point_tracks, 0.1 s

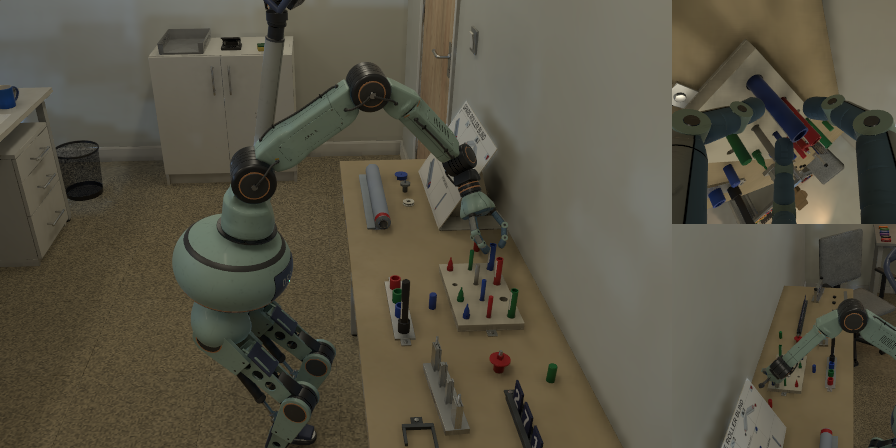R 413 60 1780, 30 94 -18, 31 -28 -91, 38, tips 0 -27 147, 23 13 147, -24 14 147. Base. Camera 1793, -1 -87 -49
0: (474.3, 203.7, 1.802)
1: (483.9, 248.1, 1.806)
2: (495.1, 242.7, 1.754)
3: (0.000, -0.027, 0.147)
4: (0.023, 0.013, 0.147)
5: (-0.024, 0.014, 0.147)
base: (0.000, 0.000, 0.000)

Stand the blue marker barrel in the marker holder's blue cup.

0: (474.4, 203.8, 1.802)
1: (484.4, 248.0, 1.805)
2: (495.1, 243.0, 1.755)
4: (0.019, 0.011, 0.148)
5: (-0.020, 0.011, 0.148)
